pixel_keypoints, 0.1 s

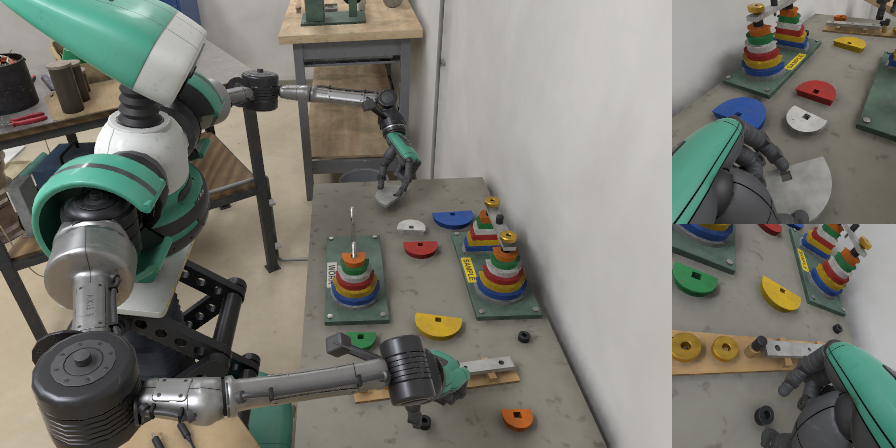R 129 267 784, 5 83 56, 50 -50 70, 21, tips 15 22 124, 16 72 126, 6 44 74, -10 40 66, -21 39 60. L 135 -88 1309, -32 93 15, -73 -35 59, 27, tips 15 -17 124, 15 -73 125, 7 -45 63, -10 -43 56, -22 -42 51. Base. Camera 1531, -5 -83 -56

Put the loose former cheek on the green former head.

R590684500582783502591756498t501500500i500500500m500500500r500500499l500500500 L571372495548440492558446499t501485498i501515496m500500500r500501500l501500500 B500500500
